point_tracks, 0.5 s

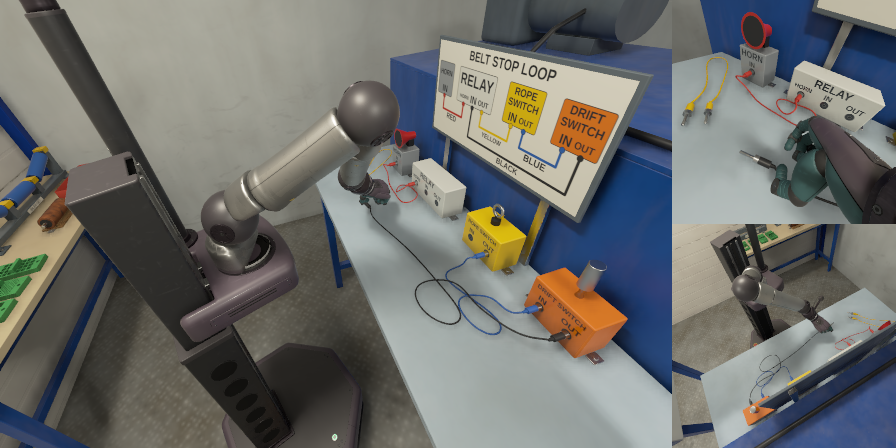R 124 -81 1053, -7 49 87, 90 -35 27, 12, tips 17 28 106, 17 66 107, 6 43 74, -10 41 66, -22 39 59. Base. Camera 652, -11 -77 -62
0: (377.2, 178.2, 0.949)
1: (366.7, 201.2, 1.049)
2: (374.6, 198.2, 1.058)
3: (0.017, 0.028, 0.106)
4: (0.017, 0.066, 0.107)
5: (0.006, 0.043, 0.074)
6: (-0.010, 0.041, 0.066)
7: (-0.022, 0.039, 0.059)
base: (0.000, 0.000, 0.000)

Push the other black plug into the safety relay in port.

0: (372.6, 186.5, 0.997)
1: (363.1, 207.4, 1.097)
2: (370.9, 204.6, 1.105)
4: (0.018, 0.066, 0.107)
